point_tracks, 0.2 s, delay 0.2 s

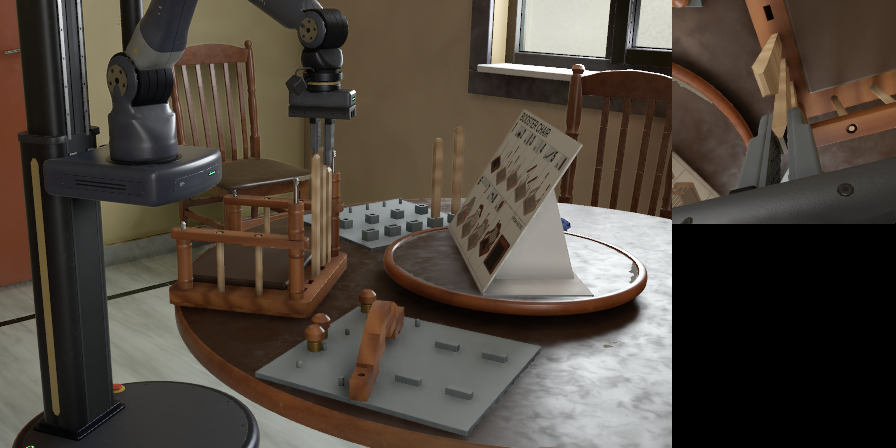R -25 -119 1523, -1 96 27, -97 -7 24, 9. Base. Camera 535, 1 -96 -27
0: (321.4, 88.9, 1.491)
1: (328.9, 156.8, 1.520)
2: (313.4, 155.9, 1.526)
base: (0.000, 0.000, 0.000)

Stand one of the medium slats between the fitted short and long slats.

0: (320.7, 94.9, 1.494)
1: (325.9, 162.4, 1.524)
2: (315.1, 161.8, 1.529)
